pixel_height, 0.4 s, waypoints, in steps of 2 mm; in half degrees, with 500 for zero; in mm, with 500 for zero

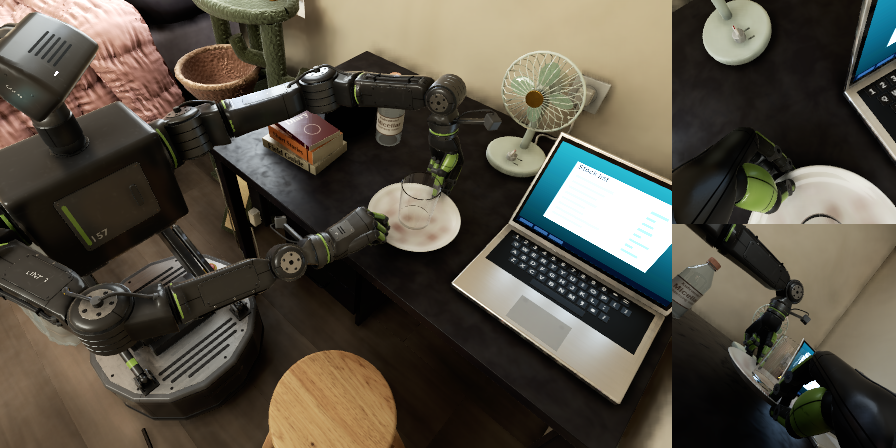R 91 657 541, 67 67 32, 57 -74 36, 0, tips 17 37 124, 26 50 125, 8 50 124, -10 42 57, -22 41 51. L 234 660 658, -28 78 -56, -59 -60 -54, 0, tips 14 -40 123, 24 -53 126, 1 -51 124, -10 -42 56, -22 -42 51. Camera 1431, 0 76 65, 100 0 0

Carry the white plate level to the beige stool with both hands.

R363251387499506500500t501532484i493486493m497491495r500501499l500501500 L430211387499507499501t505471485i495520490m504512493r499498499l501501500
